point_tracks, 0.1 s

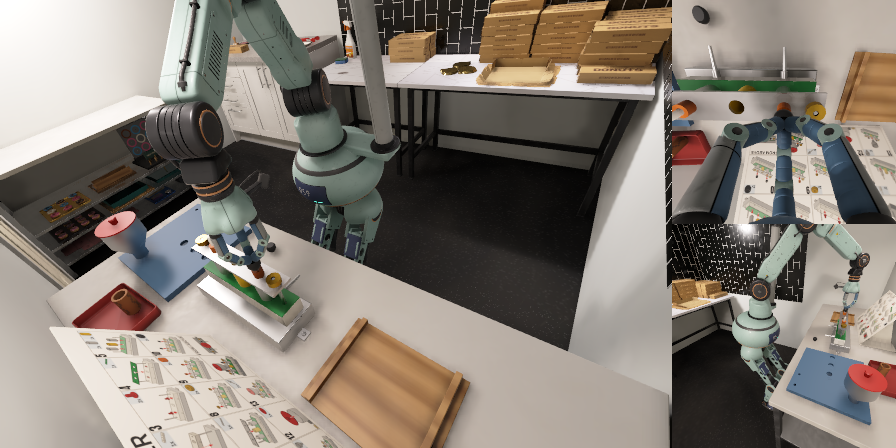R -165 59 583, 16 74 65, 41 54 -73, 1, tips 0 -8 146, 7 5 146, -7 4 146. Base. Camera 1397, -17 -74 -65
0: (223.9, 205.0, 0.505)
1: (247.8, 250.8, 0.590)
2: (250.1, 257.5, 0.575)
3: (0.000, -0.008, 0.146)
4: (0.007, 0.005, 0.146)
5: (-0.007, 0.004, 0.146)
base: (0.000, 0.000, 0.000)

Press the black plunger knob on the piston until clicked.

0: (227.3, 211.8, 0.514)
1: (250.2, 254.8, 0.602)
2: (253.1, 263.5, 0.583)
3: (0.000, -0.011, 0.147)
4: (0.009, 0.005, 0.147)
5: (-0.010, 0.006, 0.147)
